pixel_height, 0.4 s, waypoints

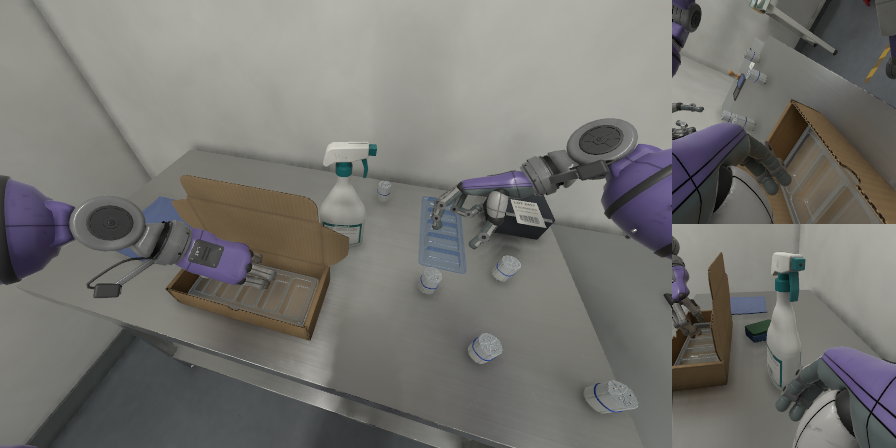R 224 349 306, -34 85 -39, -74 1 67, 54, tips 15 12 124, 24 81 125, 6 81 125, -10 40 67. L -167 412 255, 12 90 42, -96 0 28, 59, tips 15 -9 124, 23 -83 125, 6 -84 125, -10 -40 66. Base. Head 0 47. Camera 497, 0 73 68, 100 0 0

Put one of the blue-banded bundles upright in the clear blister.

R448249091500498502501t500500500i500500500m500500500r500500500 L247273084t500499500i500500500r500500500
